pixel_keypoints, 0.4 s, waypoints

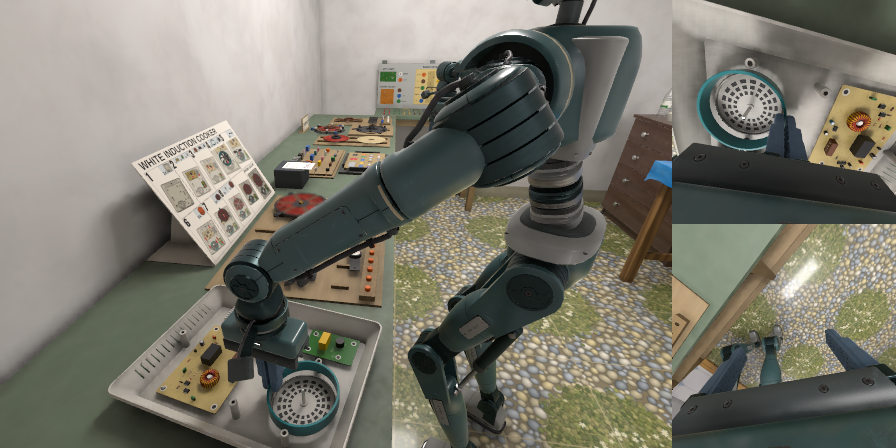R 362 -303 1184, 1 88 47, 66 -36 66, 110. L -97 239 519, 1 87 49, -94 -16 30, 3. Base. Camera 1275, -1 -88 -47

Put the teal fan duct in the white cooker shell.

R607316500 L428654513431735510442740513
